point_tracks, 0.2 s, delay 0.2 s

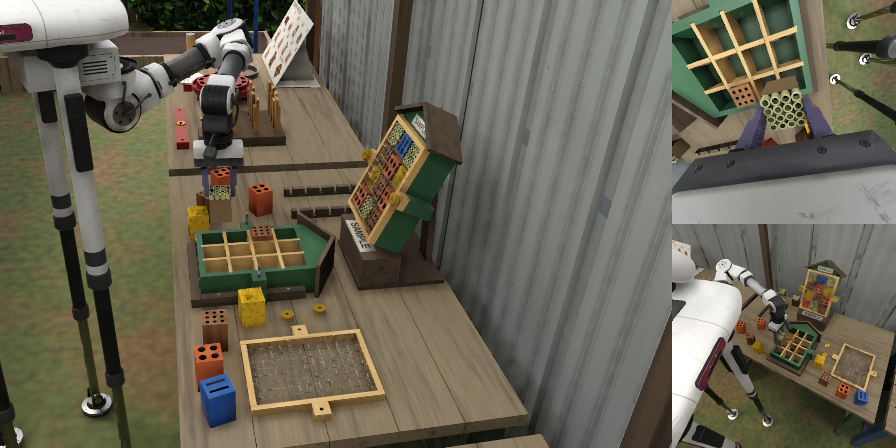R -274 -79 1621, -6 86 50, -98 4 -18, 50. Base. Camera 1730, 6 -86 -51
0: (217.2, 142.6, 1.561)
1: (233.8, 189.1, 1.627)
2: (203.7, 190.0, 1.615)
base: (0.000, 0.000, 0.000)

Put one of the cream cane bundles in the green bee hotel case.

0: (209.8, 165.4, 1.523)
1: (225.7, 211.8, 1.590)
2: (197.5, 213.4, 1.577)
